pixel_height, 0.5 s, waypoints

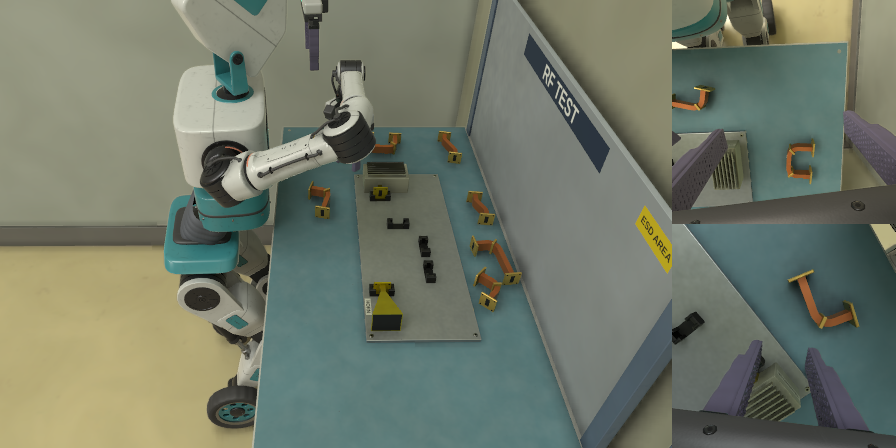R 44 862 1213, 1 100 0, -72 0 69, 48. L -59 676 1468, 0 100 0, -13 0 99, 128. Base. Camera 1019, 1 67 74, 100 -1 0

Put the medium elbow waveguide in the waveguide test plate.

R325188069500440500500 L311054343 B500500500
